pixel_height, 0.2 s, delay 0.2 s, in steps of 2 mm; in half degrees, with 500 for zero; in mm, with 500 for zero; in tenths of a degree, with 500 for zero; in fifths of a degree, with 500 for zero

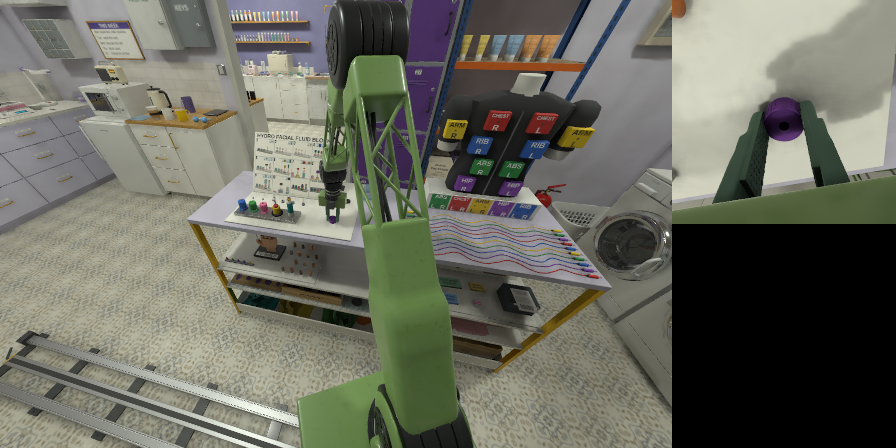R -14 630 778, 0 100 0, 98 0 -22, 31. Base. Head -16 40. Camera 1495, 0 64 77, 100 0 0

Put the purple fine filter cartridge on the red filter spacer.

R332210458500500500498 B500500500 E500500
